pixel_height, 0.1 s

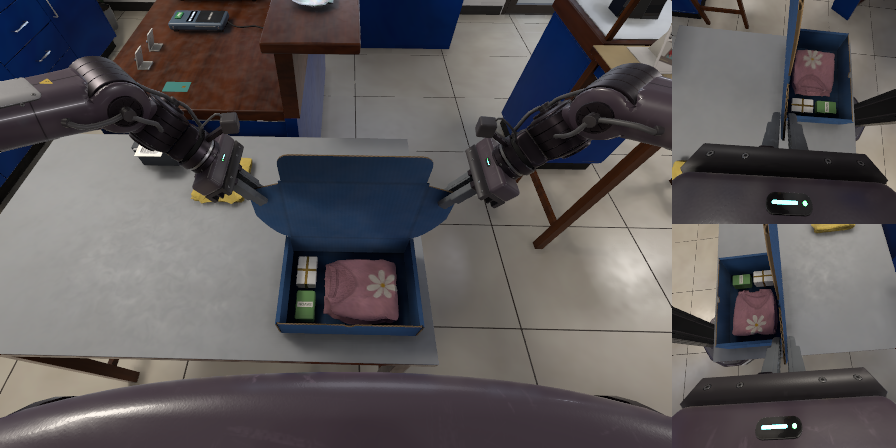R 210 485 366, -58 82 1, 3 0 100, 9. L -147 485 375, 58 81 -2, -3 0 -100, 11. Base. Head 0 57. Camera 716, 0 84 54, 100 0 0

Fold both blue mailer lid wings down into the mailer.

R445199231501507500501 L259196230500493500500 B500500500
